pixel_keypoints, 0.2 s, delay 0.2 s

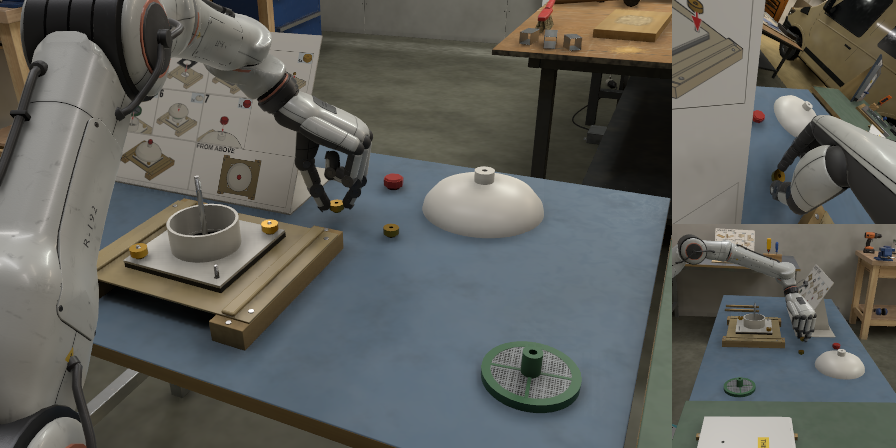R 2 -41 1116, 4 88 47, 100 -8 5, 7, tips 21 45 177, 23 84 178, 9 63 91, -14 59 81, -31 59 73. Base. Camera 526, -4 -88 -47

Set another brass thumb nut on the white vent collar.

R445330466445439468458439468t502513496i502488497m500501499r500502498l501500500 B500500500
